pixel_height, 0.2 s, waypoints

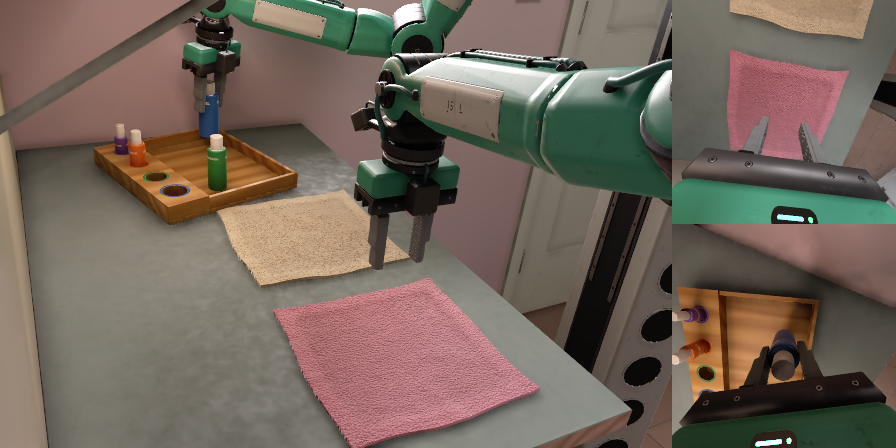R -223 408 1208, -11 99 7, 55 0 83, 39. L 103 398 659, 0 100 1, 91 0 40, 45. Base. Camera 523, 3 48 88, 100 -7 0

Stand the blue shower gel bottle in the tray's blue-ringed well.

R202106119500500500494 L396253125 B500500500
